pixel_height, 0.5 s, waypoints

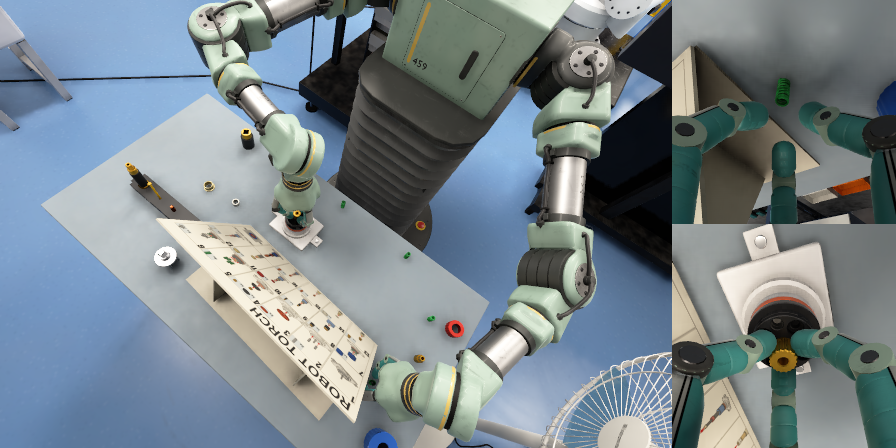R -12 671 334, 0 100 0, 99 0 11, 13, tips 0 -15 146, 12 7 146, -13 7 146. L 161 690 -31, -21 98 3, 65 16 -74, 25, tips 0 20 147, 18 -11 146, -18 -10 146. Base. Camera 744, 11 90 42, 99 -12 0

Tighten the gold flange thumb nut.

R296213072500632500487t500513493i482492489m515489490 L374385054500500500501t500501500i500500500m500500500 B500500500
